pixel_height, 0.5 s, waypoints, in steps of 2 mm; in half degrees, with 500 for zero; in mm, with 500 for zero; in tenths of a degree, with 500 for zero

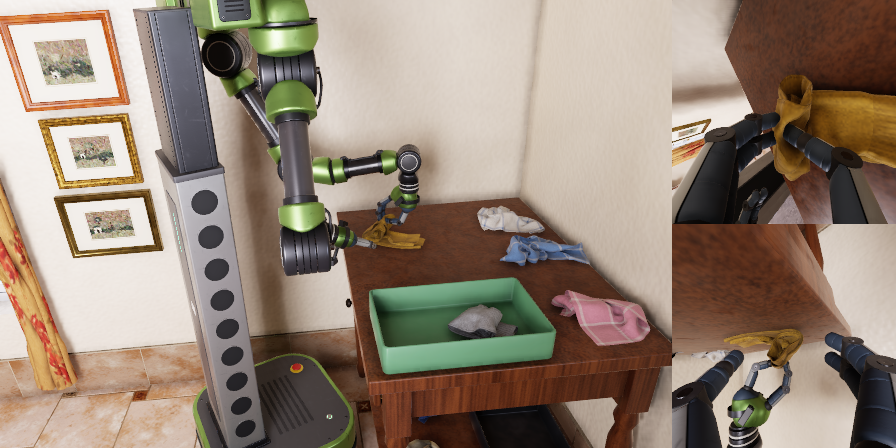R 24 718 1352, 41 56 72, -87 0 49, 89, tips 0 -54 145, 12 52 147, -12 53 146. L 122 709 1488, -51 78 37, 62 63 -46, 2, tips 0 7 141, 12 -12 146, -12 -12 146. Base. Camera 1542, -2 43 90, 100 5 0

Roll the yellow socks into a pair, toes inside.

R356241412500500500499t500500501i500500500m500500501 L391221414516498521498t500478487i500521489m500521489 B499499500
